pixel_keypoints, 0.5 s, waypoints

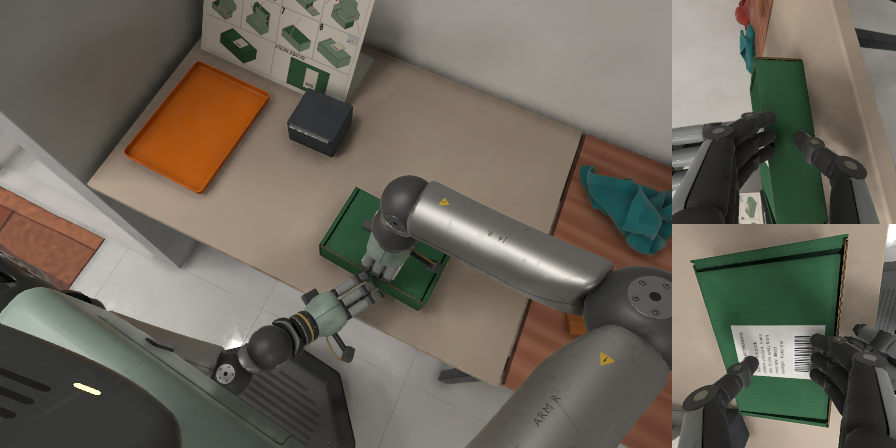R 107 51 889, 7 21 98, -50 85 -15, 60, tips 0 -39 145, 23 38 147, 0 38 147, -23 37 147. L 64 133 897, 77 -35 53, -35 46 82, 20, tips 0 20 145, 23 -18 147, 0 -18 146, -23 -18 146. Base. Camera 942, 2 -36 -93

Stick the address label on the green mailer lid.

R577527443581514451560571450t500497500i500503500m500503500r500503499 L453628480499594488508581477t500507500i500493500m500494500r500492500 B500500500
